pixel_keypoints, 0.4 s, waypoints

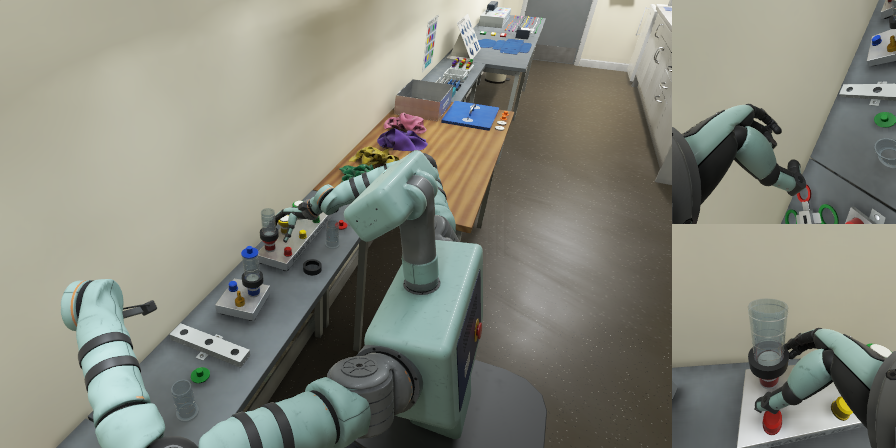R -180 27 1494, -53 84 11, -59 -46 66, 74, tips 12 -2 104, 18 87 104, 3 81 105. L -427 224 889, -2 83 55, 64 43 -63, 29, tips 13 -11 91, 13 -68 92, 5 -36 62. Base. Camera 1764, 2 -83 -56

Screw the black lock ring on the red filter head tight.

R457456518445512520432494515t500500500i499489502m500499500 L257605499277686501270666497t500500500i500499500m500500500 B500500500
